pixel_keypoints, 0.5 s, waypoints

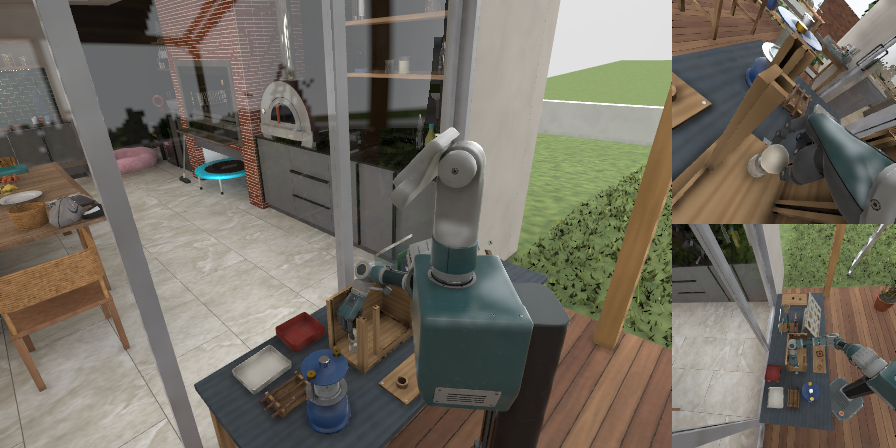R 60 388 1380, 2 91 41, -66 32 -68, 13, tips -1 27 125, 32 66 125, 6 45 70, -10 42 62, -21 40 56. Base. Camera 1803, -5 -90 -43

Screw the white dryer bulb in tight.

R515617501517656498514660503t519509496i486489496m500500499r500500499l499500499 B500500500
